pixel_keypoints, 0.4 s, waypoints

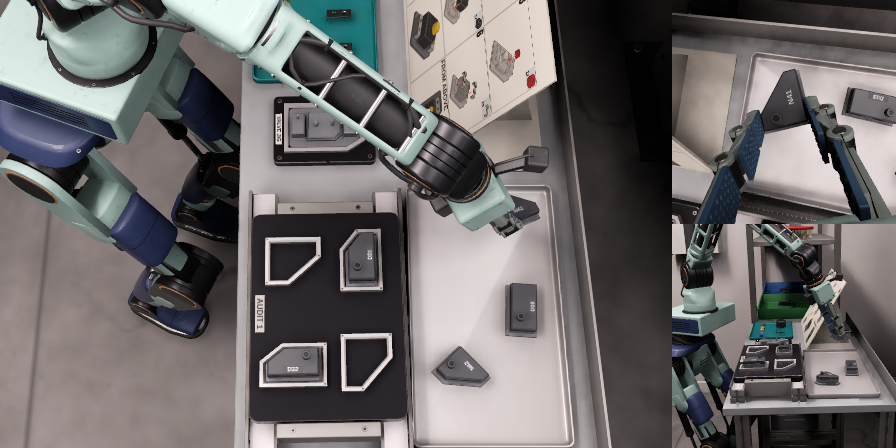R 213 -23 1194, 39 17 90, 40 85 -34, 44. Camera 1229, 0 -36 -93

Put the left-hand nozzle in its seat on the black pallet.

R616441482641456479648515481
